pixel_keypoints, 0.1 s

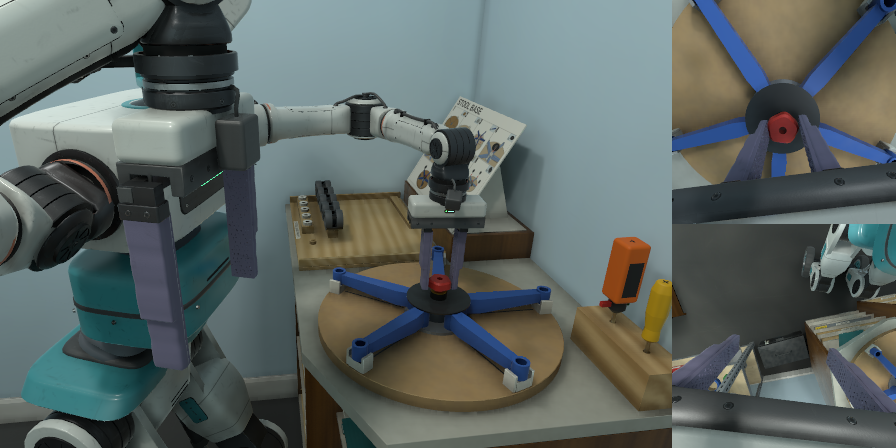R -105 66 427, 0 92 39, 22 -38 90, 128. L 194 108 946, -1 92 39, -100 1 -4, 43. Base. Camera 1350, 0 -92 -39

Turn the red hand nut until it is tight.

R362411500 L607496500594584501608584499 B500500500
